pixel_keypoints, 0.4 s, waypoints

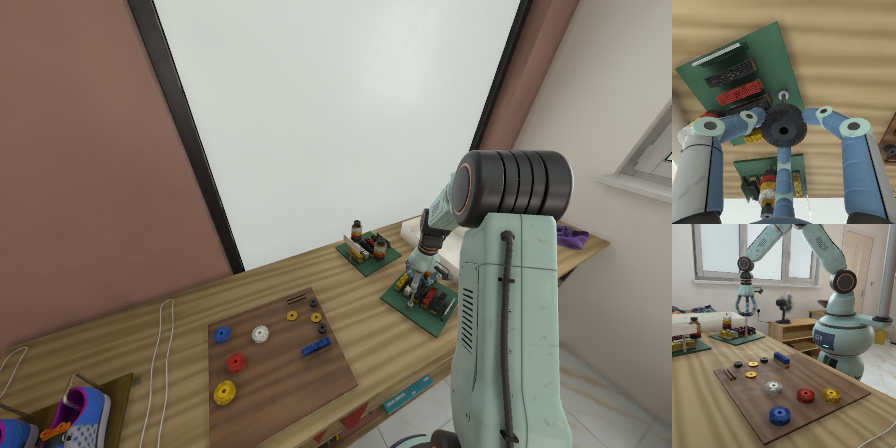R 282 201 775, 0 82 57, -100 -4 6, 47, tips 0 -32 146, 27 16 146, -28 16 146. Base. Camera 780, 0 -81 -58

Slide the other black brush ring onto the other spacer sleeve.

R585561533585597531570595529t500508498i488495496m512495496 B500500500
